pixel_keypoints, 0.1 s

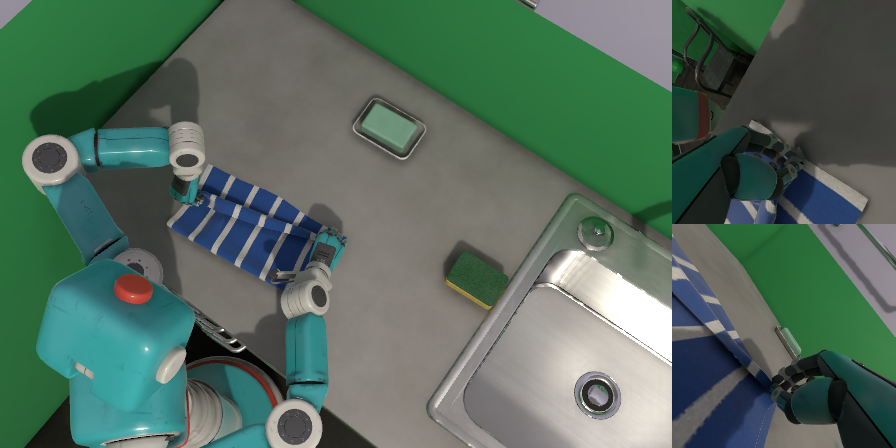R -17 35 1218, 13 -7 99, 30 -95 -11, 0, tips 11 31 79, 13 40 82, 3 40 81, -8 37 80, -18 38 72. L -263 -68 1251, 25 1 97, 58 -80 -14, 0, tips 10 -30 80, 14 -40 82, 2 -40 81, -8 -36 80, -18 -37 72. Camera 2091, 1 -34 -94

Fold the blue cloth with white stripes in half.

R480537499488538500492515499t499489503i500503501m500504501r500507500l500506500 L326436499363433499354452500t499510502i499497500m500496501r500492500l501493500
